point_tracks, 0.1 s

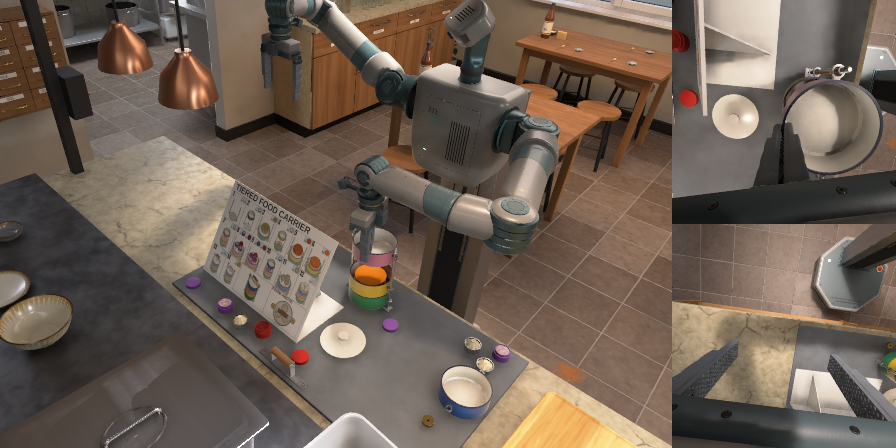R -174 -428 1669, -4 81 59, 72 43 -54, 128. L 79 86 1399, -4 81 59, 49 -50 71, 2. Base. Camera 1102, 4 -81 -59
0: (279.8, 51.7, 1.598)
1: (265.6, 82.7, 1.709)
2: (296.5, 96.2, 1.629)
10: (367.8, 218.6, 1.329)
11: (366.4, 252.6, 1.407)
12: (362.7, 257.2, 1.391)
base: (0.000, 0.000, 0.000)

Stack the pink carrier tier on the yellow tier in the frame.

0: (279.7, 51.8, 1.598)
1: (265.5, 82.8, 1.709)
2: (296.4, 96.2, 1.629)
10: (366.3, 231.7, 1.353)
11: (364.8, 264.7, 1.431)
12: (361.5, 268.8, 1.417)
